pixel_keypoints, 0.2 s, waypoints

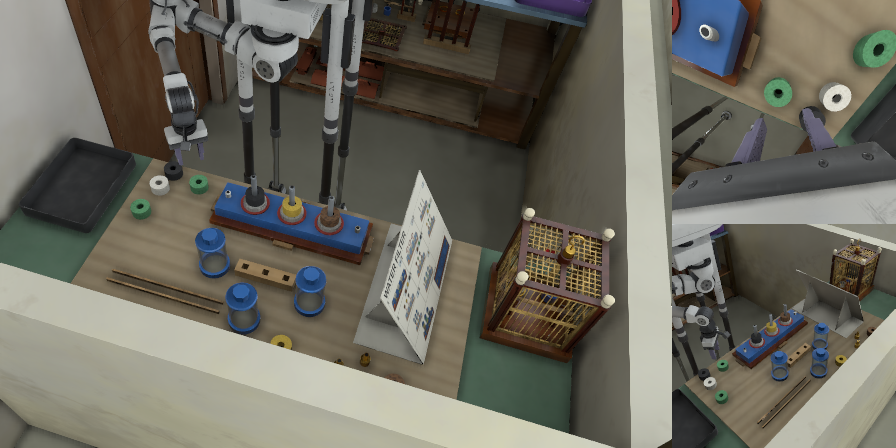R -434 -198 1747, -7 60 80, -92 28 -29, 51. Base. Camera 1446, 7 -60 -80

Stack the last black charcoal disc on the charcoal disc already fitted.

R345357509367394510335406506 B500500500
